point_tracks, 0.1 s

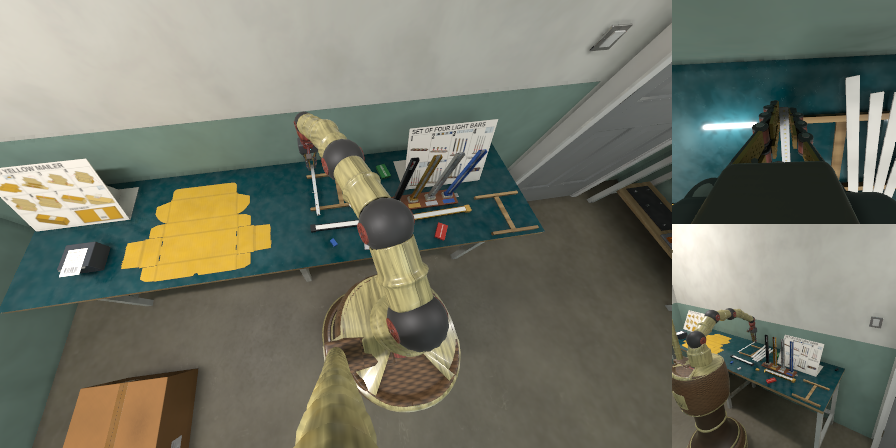R -125 -306 1160, 1 37 93, 99 -14 5, 14. Base. Head -9 64. Camera 1723, 0 -43 -90
0: (308.1, 148.2, 1.049)
1: (307.5, 164.4, 1.159)
2: (314.1, 163.6, 1.161)
base: (0.000, 0.000, 0.000)
head: (-0.151, 1.121)

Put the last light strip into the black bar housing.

0: (312.8, 144.3, 1.005)
1: (313.7, 161.2, 1.117)
2: (319.1, 160.4, 1.116)
